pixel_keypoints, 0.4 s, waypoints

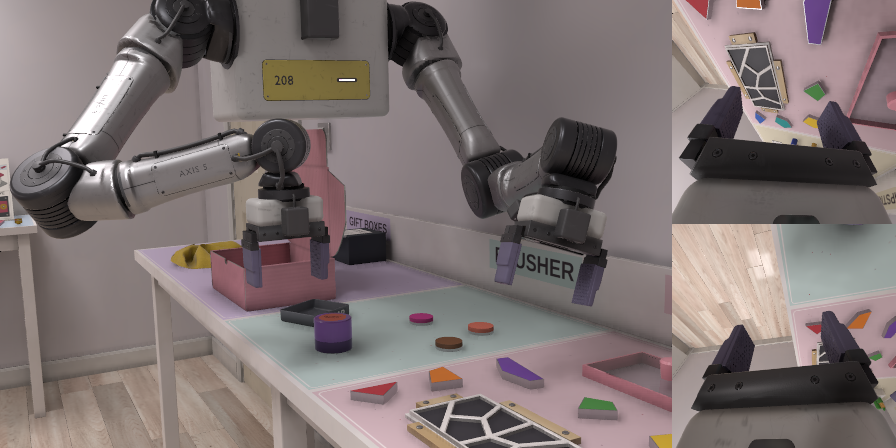R -67 67 966, 3 99 13, 91 -8 42, 84. L 259 76 875, -26 96 -6, 96 26 10, 94. Base. Camera 1165, -3 -99 -13

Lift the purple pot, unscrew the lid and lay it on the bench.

R493487640466607641525594635 L715486476711648443626576486 B500500500
